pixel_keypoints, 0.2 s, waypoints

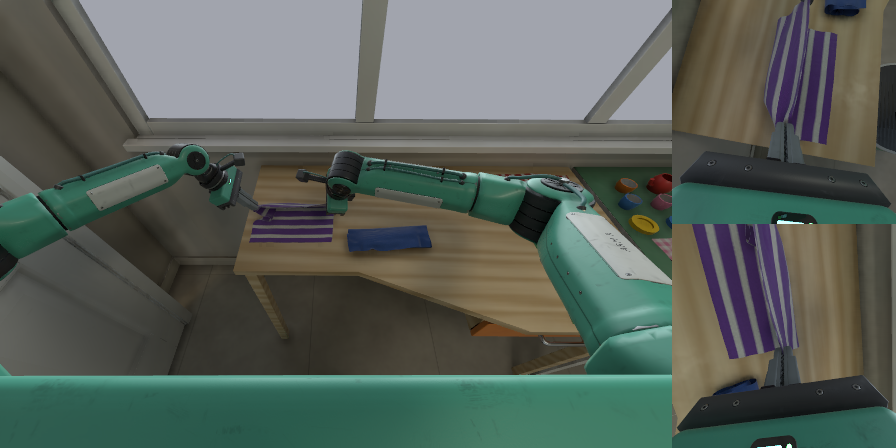R -17 -56 769, -19 25 95, 0 -97 26, 2. L -241 -56 775, 47 44 76, 0 86 -50, 2. Base. Head 0 52. Camera 1394, 0 -61 -79

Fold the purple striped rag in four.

R500459499493481503493474499 L383444499416480503417475497 B500500500
